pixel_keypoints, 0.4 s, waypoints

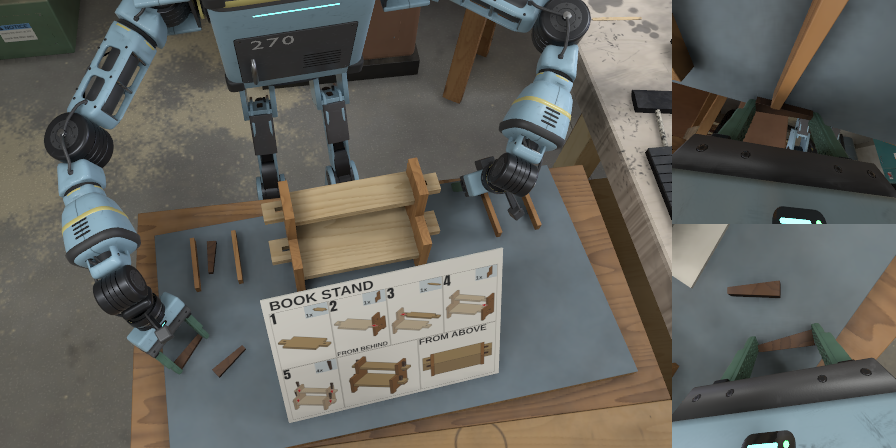R -292 252 1213, 43 65 63, -54 74 -40, 74. L 313 -97 1397, -17 -1 99, -94 30 -16, 74. Base. Camera 1227, 0 -47 -88

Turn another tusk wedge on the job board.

R316637500370655502336719498 L656431500618444501651428500
